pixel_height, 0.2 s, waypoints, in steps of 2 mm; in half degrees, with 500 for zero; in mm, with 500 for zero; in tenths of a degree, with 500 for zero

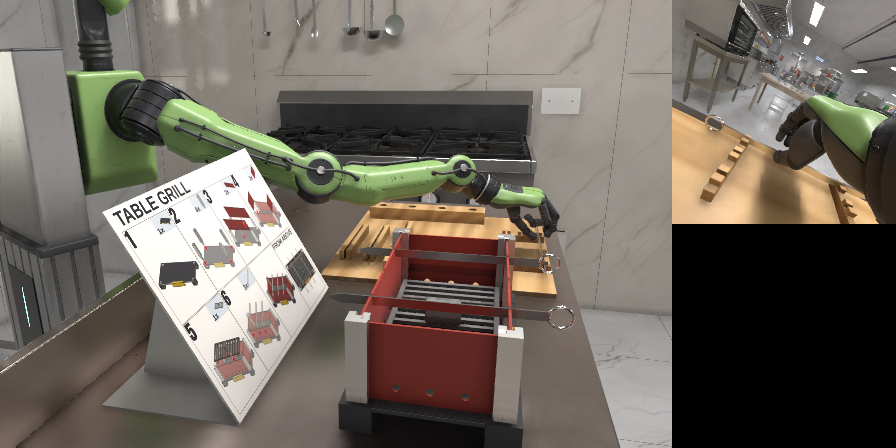R 421 395 1181, 44 90 5, 88 -42 -23, 14, tips 15 32 124, 24 61 125, 6 61 125, -10 40 66. Base. Camera 1318, -1 30 95, 100 2 0

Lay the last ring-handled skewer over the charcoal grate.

R538237454500500500501t500500500i500500500m500500500r500500500 B500500500
